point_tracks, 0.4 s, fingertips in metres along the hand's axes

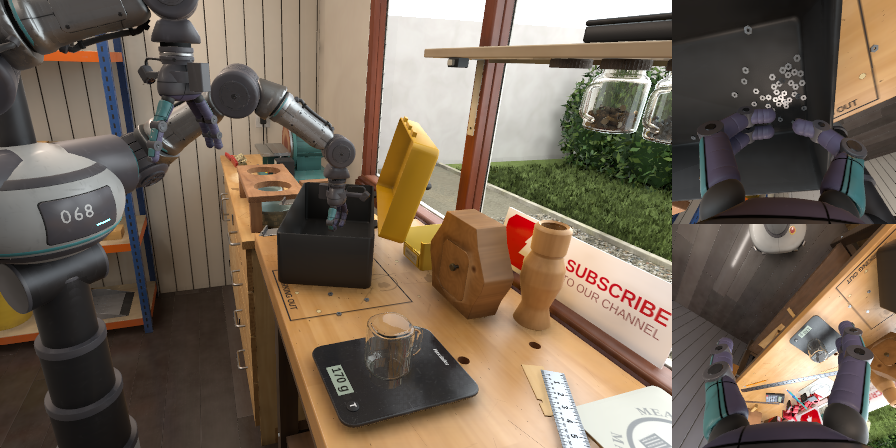R -186 -96 511, -3 93 37, 46 -31 83, 83, tips 0 -50 96, 8 49 97, -8 49 97. L -1 12 892, -3 93 37, -33 34 -88, 13, tips 0 12 84, 8 -12 85, -8 -12 84. Camera 462, 3 -93 -37
0: (174.3, 40.5, 0.467)
1: (150.8, 153.1, 0.469)
2: (214.4, 139.9, 0.554)
3 thumb: (0.000, -0.050, 0.096)
4 index: (0.008, 0.049, 0.097)
5 middle: (-0.008, 0.049, 0.097)
10: (336.3, 174.7, 0.848)
11: (332.3, 231.2, 0.878)
12: (337.2, 225.9, 0.907)
13 thumb: (0.000, 0.012, 0.084)
14 index: (0.008, -0.012, 0.085)
15 middle: (-0.008, -0.012, 0.084)

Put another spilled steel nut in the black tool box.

0: (174.3, 40.6, 0.467)
1: (150.8, 153.3, 0.468)
2: (214.4, 140.0, 0.554)
10: (341.2, 177.7, 0.760)
11: (336.5, 240.3, 0.790)
12: (341.8, 234.1, 0.819)
14 index: (0.008, -0.012, 0.084)
